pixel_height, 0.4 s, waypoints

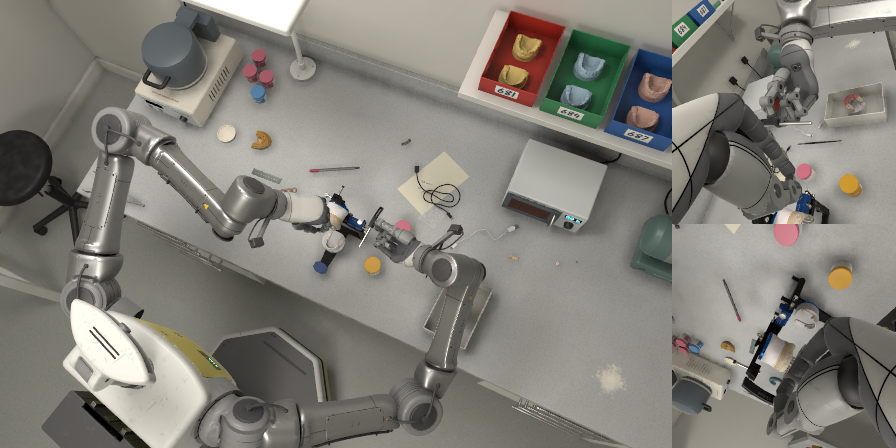R -57 1271 412, -78 -13 62, -15 99 2, 0, tips 19 45 121, 20 58 124, 7 47 72, -11 45 64. L -189 1240 392, 6 100 -2, -99 6 -10, 0, tips 17 -38 134, 18 -60 135, 7 -48 68, -11 -47 60. Base. Camera 1599, -11 95 31, 99 12 0

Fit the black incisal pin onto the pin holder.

R374222328500500500500t500502500i500496498m500500500r500500500 L318228360500500500500t498490497i501510496m500500500r500500500 B490561488
